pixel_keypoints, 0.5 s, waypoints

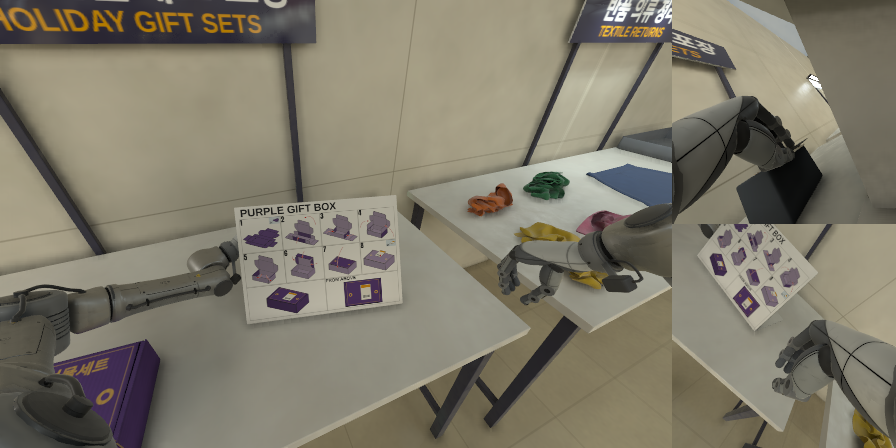R 366 138 532, 0 82 57, -54 -48 69, 16, tips 16 34 134, 25 66 135, 6 67 135, -11 67 132. L -184 38 859, 61 7 79, -36 91 20, 0, tips 17 -43 134, 25 -57 134, 7 -56 135, -12 -55 131. Base. Head 23 34. Camera 1404, 0 -82 -57

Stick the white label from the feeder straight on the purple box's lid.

R706532501689611497668591505t500500500i500500500r500500500 L405500487438506486441493482t499495499i499503499m500504498r500500500 B500500500
